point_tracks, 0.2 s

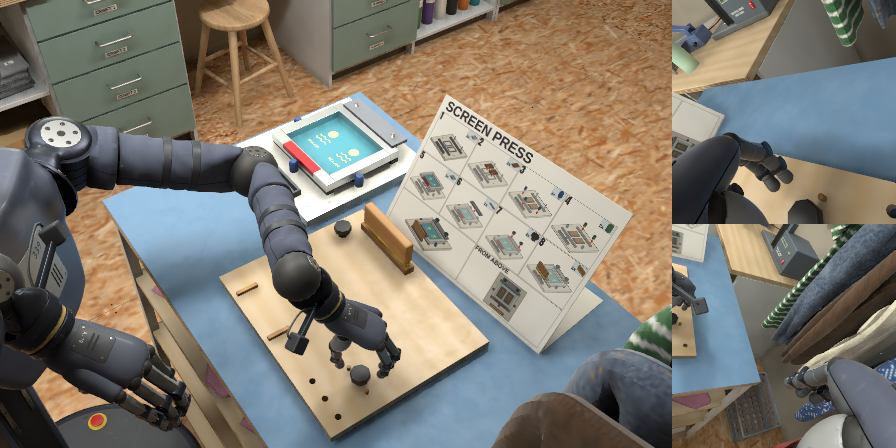R -238 198 824, 0 69 72, 99 11 -10, 96, tips 15 -12 123, 21 106 124, 4 106 125, -13 107 122, -28 104 102. L 42 235 1167, 0 69 73, -99 -11 11, 55, tips 15 -12 124, 23 -81 125, 6 -82 126, -10 -40 66, -21 -39 60. Base. Camera 1933, 0 -69 -72
0: (108.9, 332.9, 0.737)
1: (85.5, 385.0, 0.830)
2: (180.1, 398.5, 0.818)
3: (0.015, -0.012, 0.123)
4: (0.021, 0.106, 0.124)
5: (0.004, 0.106, 0.125)
6: (-0.013, 0.107, 0.122)
7: (-0.028, 0.104, 0.102)
10: (362.2, 321.9, 1.080)
11: (338.0, 361.1, 1.171)
12: (382.6, 367.2, 1.163)
13: (0.015, -0.012, 0.124)
14: (0.023, -0.081, 0.125)
15: (0.006, -0.082, 0.126)
16: (-0.010, -0.040, 0.066)
17: (-0.021, -0.039, 0.060)
base: (0.000, 0.000, 0.000)

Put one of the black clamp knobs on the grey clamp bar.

0: (109.1, 333.0, 0.737)
1: (85.6, 385.0, 0.830)
2: (180.2, 398.6, 0.818)
10: (361.4, 326.0, 1.089)
11: (343.5, 365.3, 1.179)
12: (375.5, 369.9, 1.173)
13: (0.015, -0.024, 0.124)
14: (0.023, -0.069, 0.125)
15: (0.006, -0.070, 0.126)
